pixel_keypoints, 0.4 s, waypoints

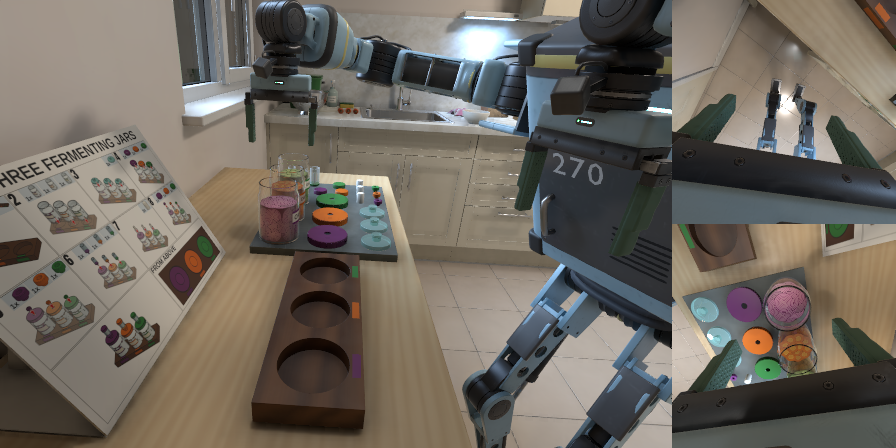R -111 -177 751, -6 91 41, -100 -6 0, 110. L 260 -5 411, -5 91 41, -37 -40 84, 110. Base. Camera 396, 5 -91 -41

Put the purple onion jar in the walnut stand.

R442385572 L767325500 B500500500
